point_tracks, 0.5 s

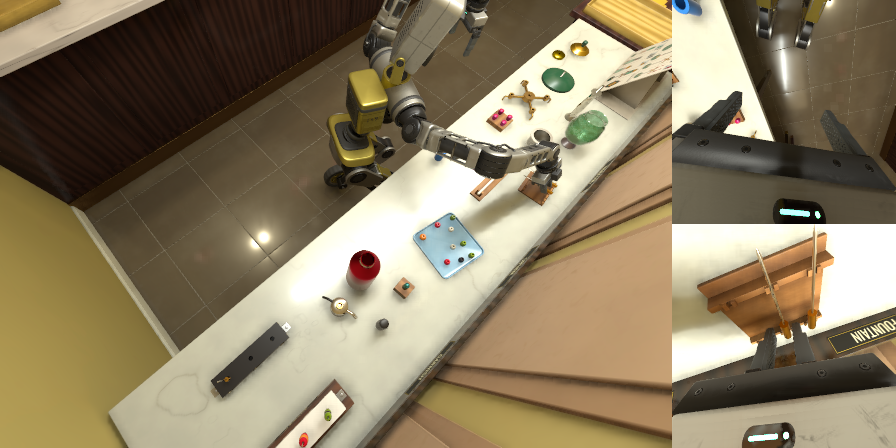R 818 -143 1221, 47 51 72, 65 -76 11, 23. L 447 -660 1132, -3 38 92, -29 -89 35, 110. Base. Camera 1905, 4 -38 -92
0: (545.5, 166.4, 1.135)
1: (542.1, 190.3, 1.218)
2: (548.4, 182.1, 1.223)
10: (473.5, 6.2, 1.021)
11: (451.2, 28.0, 1.155)
12: (466.6, 52.6, 1.109)
base: (0.000, 0.000, 0.000)

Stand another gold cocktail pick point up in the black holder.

0: (543.2, 168.0, 1.150)
1: (540.0, 191.5, 1.234)
2: (546.3, 183.4, 1.239)
10: (473.5, 6.2, 1.022)
11: (451.3, 28.0, 1.156)
12: (466.6, 52.6, 1.109)
